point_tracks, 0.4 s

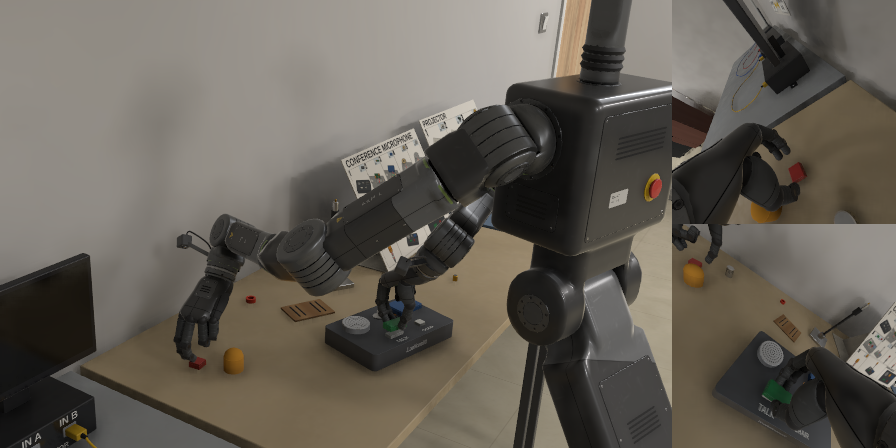R 117 189 1563, -4 93 35, -67 -29 68, 19, tips 16 28 124, 23 62 125, 7 61 125, -10 43 55, -22 42 50. L -263 233 1495, -5 93 35, 41 -30 86, 42, tips 15 -18 124, 24 -75 125, 6 -75 125, -10 -40 66, -21 -39 60. Base. Camera 799, 5 -93 -35
0: (398.0, 262.9, 1.521)
1: (401.0, 322.1, 1.550)
2: (386.9, 314.9, 1.577)
3: (0.016, 0.028, 0.124)
4: (0.023, 0.062, 0.125)
5: (0.007, 0.061, 0.125)
6: (-0.010, 0.043, 0.055)
7: (-0.022, 0.042, 0.050)
10: (195.4, 288.9, 1.453)
11: (205.4, 339.3, 1.521)
12: (187.0, 353.4, 1.469)
13: (0.015, -0.018, 0.124)
14: (0.024, -0.075, 0.125)
15: (0.006, -0.075, 0.125)
16: (-0.010, -0.040, 0.066)
17: (-0.021, -0.039, 0.060)
base: (0.000, 0.000, 0.000)

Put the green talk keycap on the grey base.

0: (398.5, 264.0, 1.521)
1: (398.3, 321.7, 1.556)
2: (389.4, 317.1, 1.572)
3: (0.017, 0.045, 0.119)
4: (0.023, 0.054, 0.122)
5: (0.006, 0.052, 0.122)
7: (-0.021, 0.041, 0.051)
10: (195.4, 288.9, 1.453)
11: (205.4, 339.3, 1.522)
12: (187.0, 353.5, 1.469)
13: (0.015, -0.019, 0.125)
14: (0.024, -0.074, 0.125)
15: (0.006, -0.074, 0.125)
16: (-0.011, -0.040, 0.066)
